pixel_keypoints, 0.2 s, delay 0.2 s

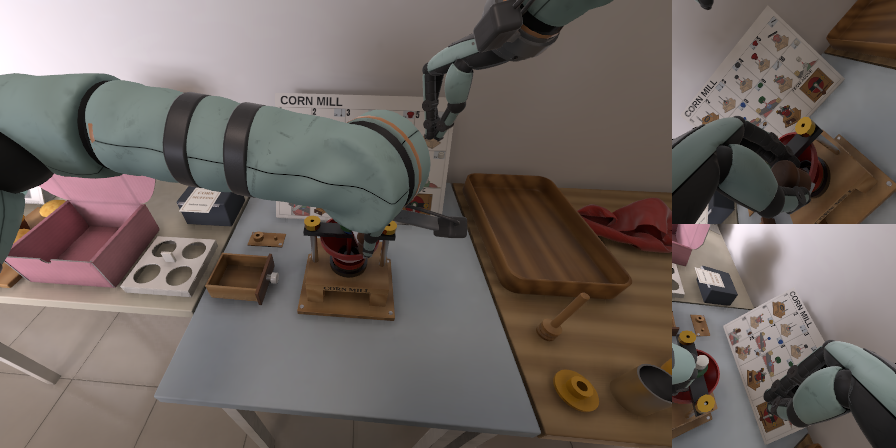R 124 -117 354, 0 73 68, -41 -62 67, 0, tips 11 35 104, 20 40 105, 5 42 105. L 46 23 405, 0 73 69, -9 69 -72, 18, tips 13 -20 105, 20 -51 106, 6 -52 106. Base. Camera 499, 0 -73 -68

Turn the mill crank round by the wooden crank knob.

R628180498t500503498i500500499m501498499 L536415496528531512528515482t501486496i499507498m500507497 B500500500
